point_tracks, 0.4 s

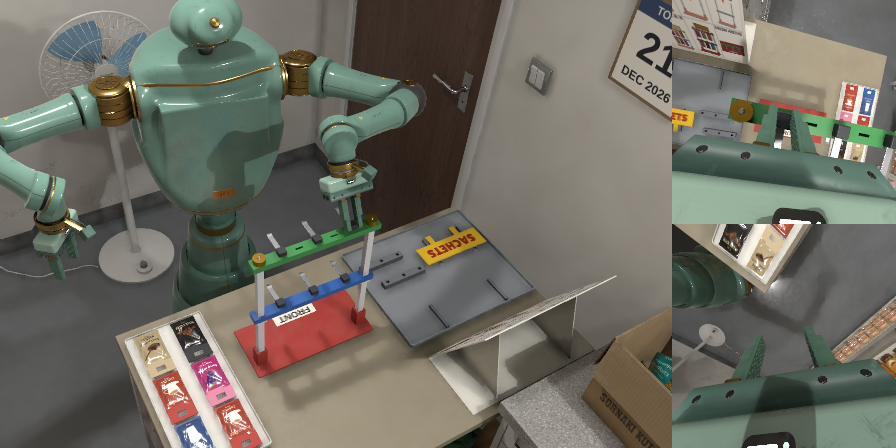R -593 88 1554, -6 71 70, -16 68 -71, 55. L 39 -1 1623, 16 92 35, -87 30 -40, 19. Base. Camera 1543, 7 -71 -70
0: (53.6, 224.0, 1.470)
1: (72.6, 250.7, 1.580)
2: (57.9, 275.4, 1.527)
10: (343.5, 173.1, 1.580)
11: (344.5, 225.1, 1.615)
12: (359.0, 220.0, 1.630)
base: (0.000, 0.000, 0.000)

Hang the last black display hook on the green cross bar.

0: (53.6, 223.9, 1.470)
1: (72.7, 250.7, 1.580)
2: (58.0, 275.3, 1.527)
10: (343.4, 176.1, 1.587)
11: (348.0, 226.5, 1.625)
12: (355.4, 223.9, 1.633)
